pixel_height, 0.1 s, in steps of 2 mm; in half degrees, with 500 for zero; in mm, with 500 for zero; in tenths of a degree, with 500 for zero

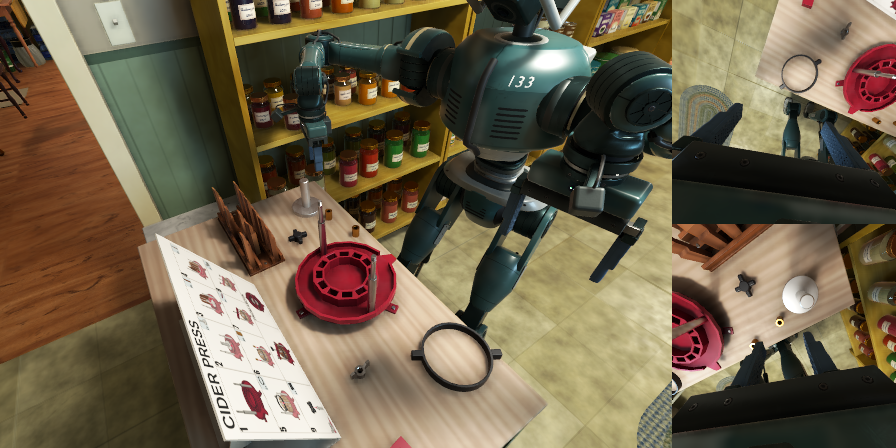R -71 483 808, 1 100 0, -27 0 96, 53. L 278 342 331, 0 100 0, -67 0 74, 110. Base. Camera 1438, -2 66 75, 100 4 0

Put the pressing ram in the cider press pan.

R306166460500512500500 L549246548500500500500 B500500500
